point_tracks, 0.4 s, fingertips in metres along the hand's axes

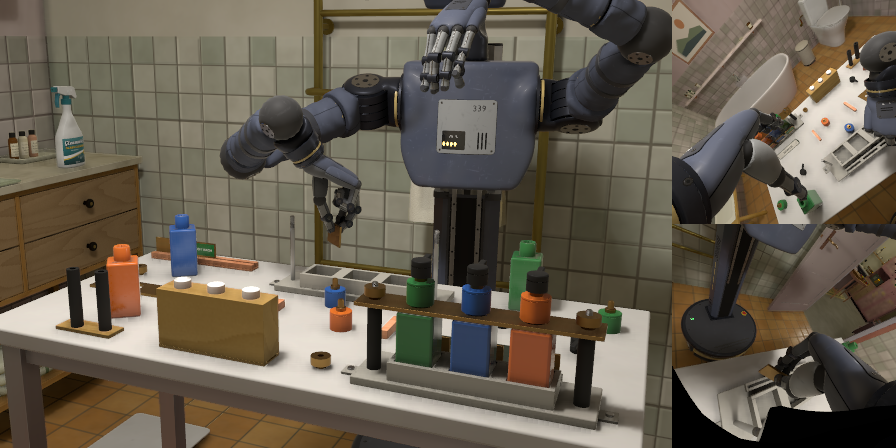R -2 2 1341, -1 97 24, 92 -8 37, 0, tips 16 40 124, 23 54 125, 7 54 125, -10 43 55, -22 42 51. L 170 -221 1180, -1 97 24, 54 -19 82, 96, tips 15 12 123, 21 -106 124, 4 -106 125, -13 -107 122, -28 -104 102. Base. Camera 1277, 0 -97 -24
0: (334.7, 157.1, 1.312)
1: (328.9, 224.5, 1.337)
2: (339.3, 223.5, 1.345)
3 thumb: (0.016, 0.040, 0.124)
4 index: (0.023, 0.054, 0.125)
5 middle: (0.007, 0.054, 0.125)
6 ring: (-0.010, 0.043, 0.055)
7 little: (-0.022, 0.042, 0.051)
10: (447.0, 1.8, 1.152)
11: (458.6, 80.2, 1.228)
12: (427.5, 83.2, 1.133)
13 thumb: (0.015, 0.012, 0.123)
14 index: (0.021, -0.106, 0.124)
15 middle: (0.004, -0.106, 0.125)
16 ring: (-0.013, -0.107, 0.122)
17 little: (-0.028, -0.104, 0.102)
base: (0.000, 0.000, 0.000)

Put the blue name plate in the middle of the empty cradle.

0: (361.9, 172.3, 1.297)
1: (357.4, 240.9, 1.317)
2: (363.7, 238.6, 1.333)
3 thumb: (0.018, 0.060, 0.116)
4 index: (0.022, 0.044, 0.121)
5 middle: (0.006, 0.044, 0.120)
6 ring: (-0.010, 0.043, 0.056)
10: (447.1, 2.1, 1.152)
11: (458.7, 80.4, 1.228)
12: (427.6, 83.5, 1.133)
